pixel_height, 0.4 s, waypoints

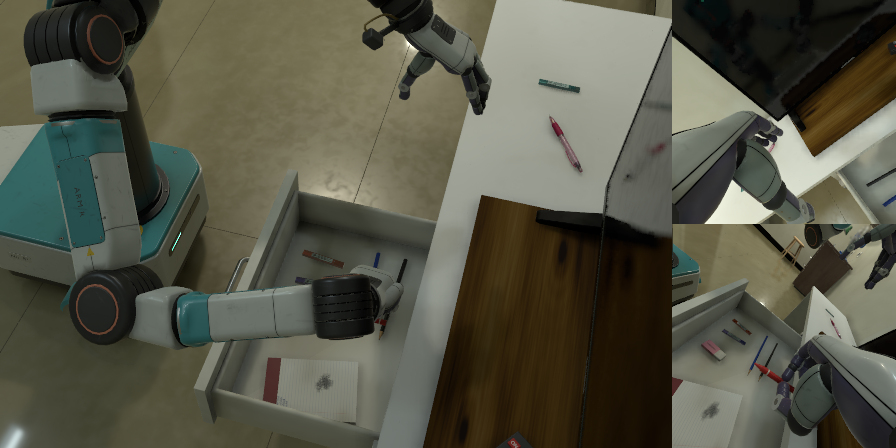R 36 1019 620, 2 100 -1, 36 0 93, 0, tips 18 38 104, 19 54 103, 7 33 71, -7 29 64, -17 30 57. L 161 854 903, 0 100 0, -96 0 28, 93, tips 15 10 122, 21 -103 119, 4 -105 123, -13 -106 119, -28 -102 98. Camera 1195, 0 79 61, 100 0 0

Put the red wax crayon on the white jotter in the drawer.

R318346126501500501500t500505497i500496497m500500500r500500499l501500502 L442098341500500500500
